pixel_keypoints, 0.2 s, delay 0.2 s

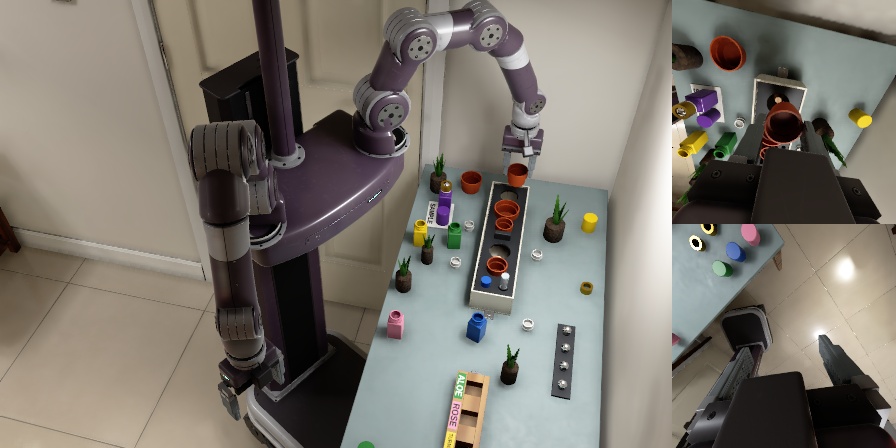R -147 311 1332, 5 70 71, -71 52 -47, 94. L 473 -142 1882, 6 70 71, 96 15 -23, 51. Base. Camera 2210, -5 -70 -71

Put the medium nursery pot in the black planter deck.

R411695500 L678384516685439516661434515 B500500500
